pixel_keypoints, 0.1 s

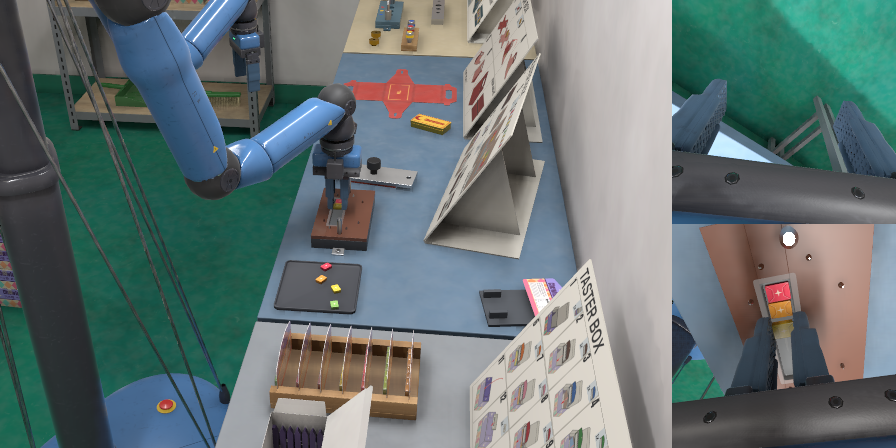R 4 -47 1781, 1 84 54, 99 5 -11, 18. L -219 -358 2111, 1 84 54, -40 -49 78, 94. Base. Camera 965, -1 -84 -54

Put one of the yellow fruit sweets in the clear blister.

R500391501494466501509467501 L407212500 B500500500
